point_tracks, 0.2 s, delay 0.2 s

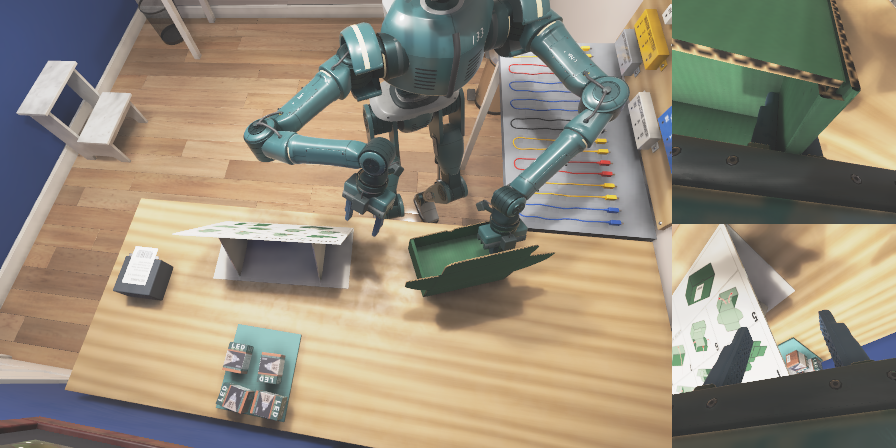R 65 -3 885, -9 64 76, 81 49 -32, 68. L 456 93 1014, 18 71 68, 97 -23 -1, 13. Base. Camera 1035, -11 -40 -91
0: (369.3, 186.9, 0.794)
1: (346.5, 213.2, 0.899)
2: (376.4, 230.8, 0.871)
10: (502.1, 226.0, 0.932)
11: (501.8, 254.4, 1.014)
12: (490.5, 257.1, 1.014)
base: (0.000, 0.000, 0.000)

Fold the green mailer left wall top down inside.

0: (369.5, 187.1, 0.794)
1: (346.6, 213.3, 0.899)
2: (376.5, 230.9, 0.872)
10: (502.6, 226.3, 0.932)
11: (504.1, 254.0, 1.015)
12: (488.7, 257.7, 1.015)
